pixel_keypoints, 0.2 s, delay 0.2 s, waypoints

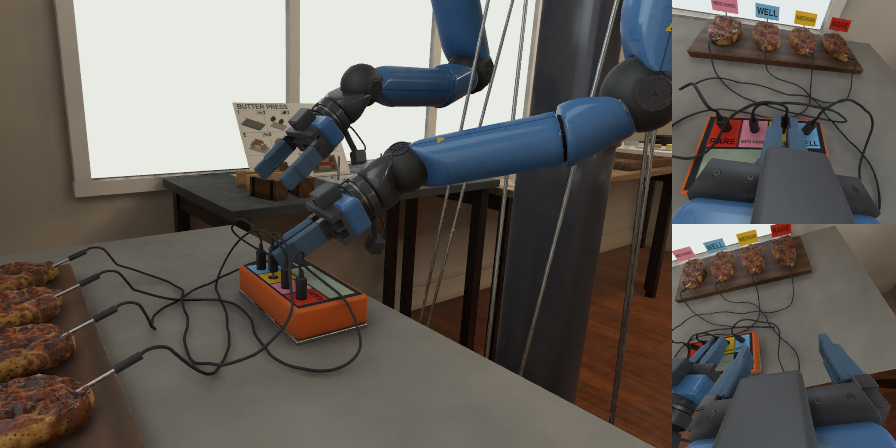R -100 -83 832, -65 73 -21, -52 -23 82, 94. L -75 42 689, -79 56 -22, -41 -23 88, 11. Base. Camera 1132, 2 -97 -25

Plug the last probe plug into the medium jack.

R486352501455433500426418500 L512495507444567503448573517 B500500500
